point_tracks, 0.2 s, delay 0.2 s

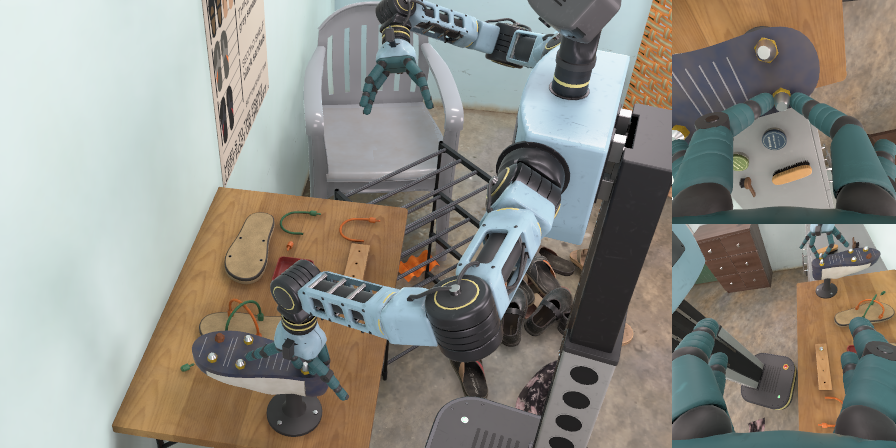R 125 -252 1674, -1 95 -30, -97 6 22, 112, tips 19 -66 131, 19 66 131, -19 66 131, -19 -66 131. L -61 265 1445, 0 75 67, 89 30 -33, 12, tips 19 12 133, 19 -16 132, -19 -95 113, -19 92 115. Base. Camera 1341, 0 -75 -66
0: (395.1, 49.3, 1.711)
1: (427.5, 98.0, 1.660)
2: (364.4, 103.8, 1.689)
3: (0.019, -0.066, 0.131)
4: (0.019, 0.066, 0.131)
5: (-0.019, 0.066, 0.131)
6: (-0.019, -0.066, 0.131)
10: (298.7, 327.2, 1.365)
11: (308.6, 375.0, 1.439)
12: (292.6, 368.4, 1.450)
13: (0.019, 0.012, 0.133)
14: (0.019, -0.016, 0.132)
15: (-0.019, -0.095, 0.113)
16: (-0.019, 0.092, 0.115)
base: (0.000, 0.000, 0.000)

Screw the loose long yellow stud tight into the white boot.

0: (394.5, 49.4, 1.711)
1: (426.8, 98.1, 1.660)
2: (363.7, 103.9, 1.689)
10: (297.6, 327.7, 1.367)
11: (310.1, 376.7, 1.439)
12: (288.7, 367.8, 1.454)
13: (0.019, 0.019, 0.131)
14: (0.019, -0.021, 0.132)
15: (-0.019, -0.095, 0.112)
16: (-0.019, 0.091, 0.115)
